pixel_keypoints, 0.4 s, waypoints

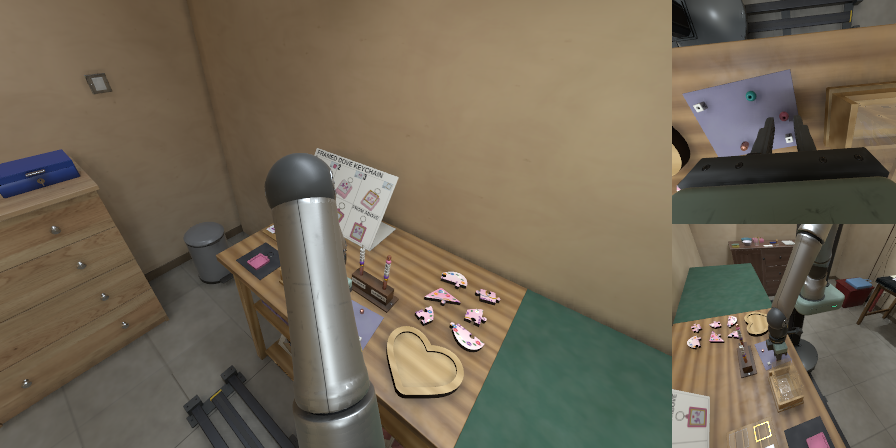R -11 238 885, 0 80 60, -74 -40 53, 27. Base. Camera 760, 0 -80 -60

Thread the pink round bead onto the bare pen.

R495575503
